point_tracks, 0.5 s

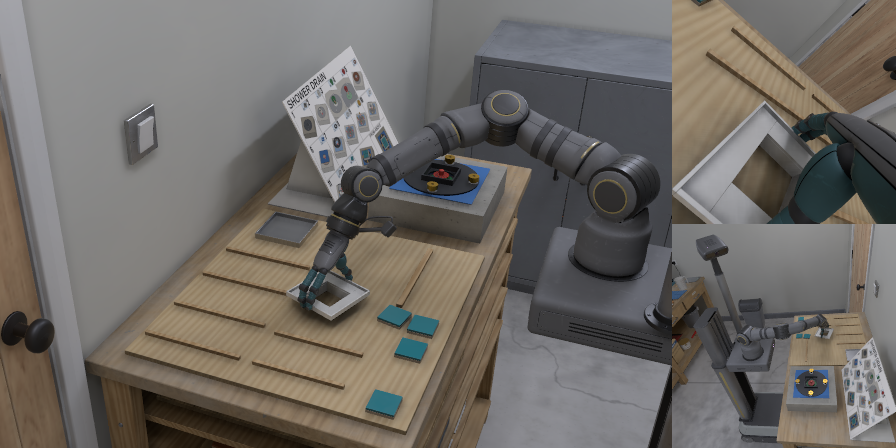R -14 131 1580, -1 86 51, -66 38 -65, 81, tips 13 -22 97, 18 99 98, 4 99 100. Base. Camera 947, 2 -86 -50
0: (328.0, 238.0, 1.520)
1: (344.7, 280.8, 1.613)
2: (309.6, 303.6, 1.548)
3: (0.013, -0.022, 0.097)
4: (0.018, 0.099, 0.098)
5: (0.004, 0.099, 0.100)
base: (0.000, 0.000, 0.000)

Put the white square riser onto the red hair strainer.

0: (338.7, 214.3, 1.531)
1: (355.8, 259.2, 1.622)
2: (318.6, 279.1, 1.560)
3: (0.013, -0.010, 0.102)
4: (0.017, 0.088, 0.103)
5: (0.004, 0.093, 0.101)
